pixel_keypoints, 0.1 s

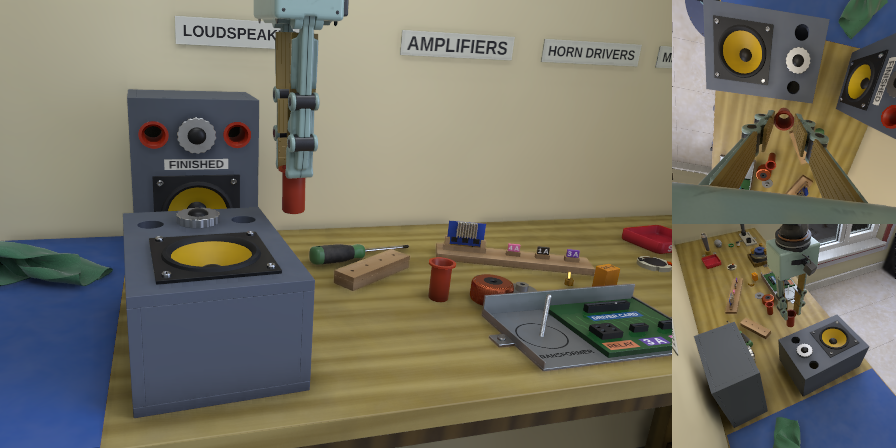R -54 -90 744, -4 95 32, -34 -31 89, 38. Camera 369, 5 -95 -31

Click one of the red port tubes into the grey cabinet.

R413221472417377473408365470
